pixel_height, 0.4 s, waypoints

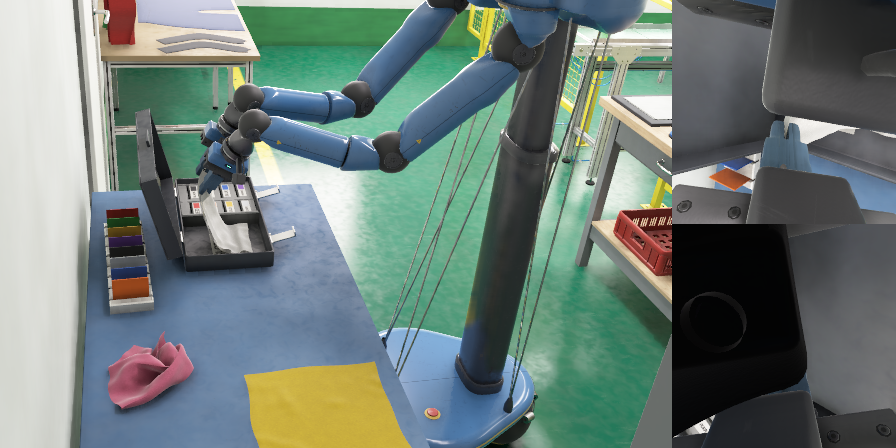R -265 905 1794, -49 87 -6, -85 -50 -19, 4. L -244 906 1700, -52 84 15, 85 49 19, 2. Base. Camera 1102, 4 50 87, 100 -8 0

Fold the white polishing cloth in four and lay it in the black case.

R201168201500500500498 L204186199500500500498 B500500500
